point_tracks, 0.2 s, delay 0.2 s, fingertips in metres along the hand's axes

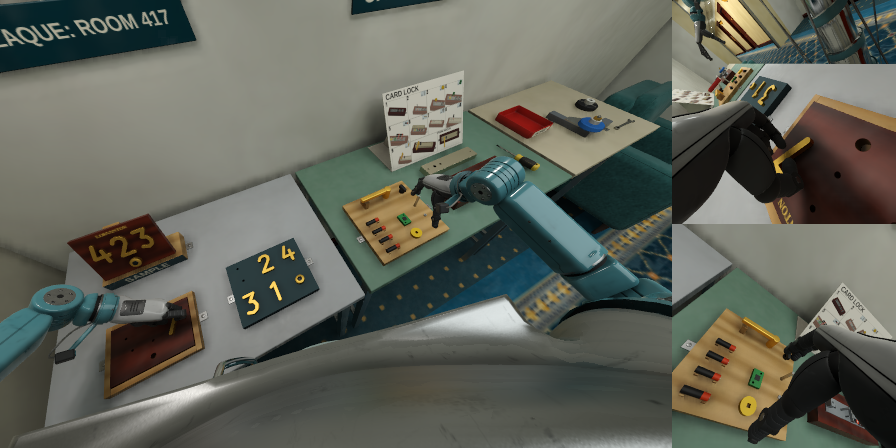R 247 -47 623, 0 57 82, -25 -80 55, 96, tips 15 -12 123, 21 106 124, 4 106 125. L -438 258 606, 7 54 84, -97 24 -8, 9, tips 18 -29 107, 18 -62 109, 6 -43 68. Base. Camera 675, 0 -57 -82
0: (440.6, 173.7, 0.525)
1: (434.2, 222.6, 0.592)
2: (414.6, 191.0, 0.655)
3 thumb: (0.015, -0.012, 0.123)
4 index: (0.021, 0.106, 0.124)
5 middle: (0.004, 0.106, 0.125)
10: (137.4, 308.8, 0.505)
11: (167.5, 320.0, 0.605)
12: (178.6, 317.1, 0.607)
13 thumb: (0.018, -0.029, 0.107)
14 index: (0.018, -0.062, 0.109)
15 middle: (0.006, -0.043, 0.068)
base: (0.000, 0.000, 0.000)

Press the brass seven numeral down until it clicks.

10: (134.6, 309.0, 0.503)
11: (163.1, 320.9, 0.601)
12: (174.2, 318.2, 0.604)
13 thumb: (0.018, -0.031, 0.107)
14 index: (0.018, -0.063, 0.108)
15 middle: (0.006, -0.043, 0.074)
